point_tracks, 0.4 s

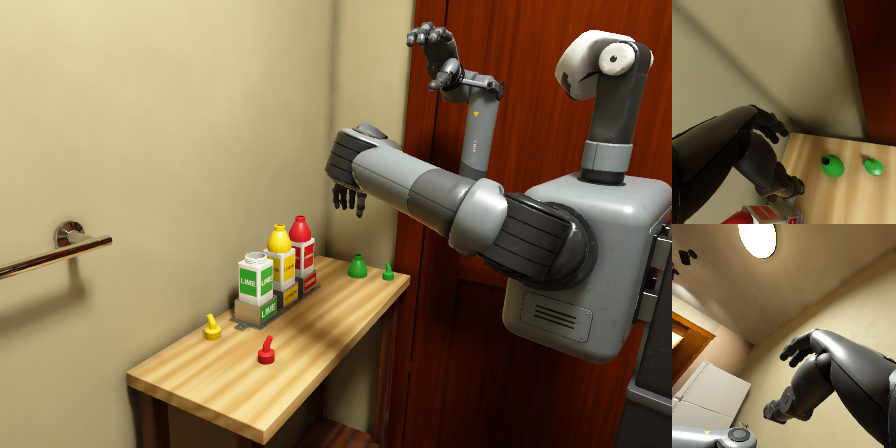R 179 -304 877, -49 51 -70, -23 -85 -47, 68, tips 17 4 124, 27 89 125, 6 89 125, -16 89 121. L 49 -44 1273, -4 96 28, 33 27 -90, 68, tips 17 -5 124, 27 -89 125, 6 -89 125, -16 -89 121. Base. Camera 521, 4 -96 -28
0: (450.0, 46.1, 0.961)
1: (432.8, 85.1, 0.898)
2: (426.6, 37.5, 0.856)
3: (0.017, 0.004, 0.124)
4: (0.027, 0.089, 0.125)
5: (0.006, 0.089, 0.125)
6: (-0.016, 0.089, 0.121)
10: (355.3, 163.3, 1.240)
11: (358.8, 211.0, 1.233)
12: (347.2, 203.2, 1.313)
13: (0.017, -0.005, 0.124)
14: (0.027, -0.089, 0.125)
15: (0.006, -0.089, 0.125)
16: (-0.016, -0.089, 0.121)
base: (0.000, 0.000, 0.000)

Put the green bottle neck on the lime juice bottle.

0: (449.8, 46.1, 0.961)
1: (432.5, 85.3, 0.898)
2: (426.2, 37.4, 0.856)
4: (0.028, 0.088, 0.125)
6: (-0.017, 0.089, 0.121)
10: (360.5, 193.2, 1.284)
11: (366.8, 239.1, 1.281)
12: (350.1, 230.4, 1.354)
13: (0.017, -0.004, 0.124)
16: (-0.016, -0.088, 0.121)
